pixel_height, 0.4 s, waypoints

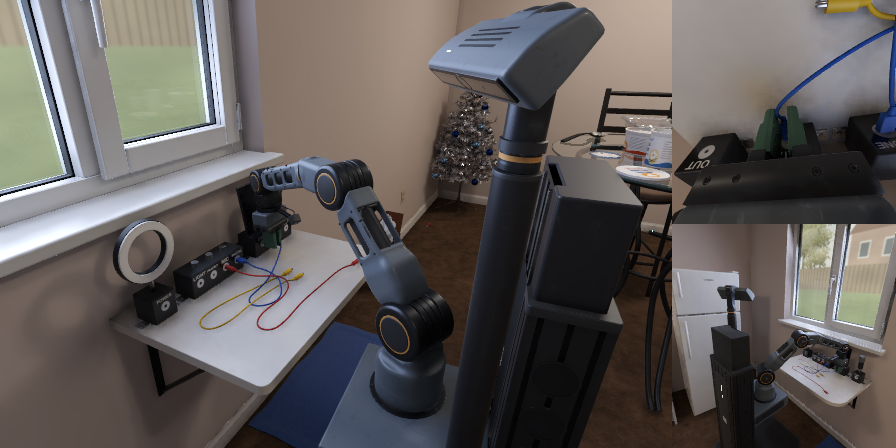R -180 532 1068, 5 100 -2, -46 0 -89, 12. Base. Camera 578, 0 40 91, 100 -1 0

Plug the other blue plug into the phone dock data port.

R269241046500500500495 B500500500
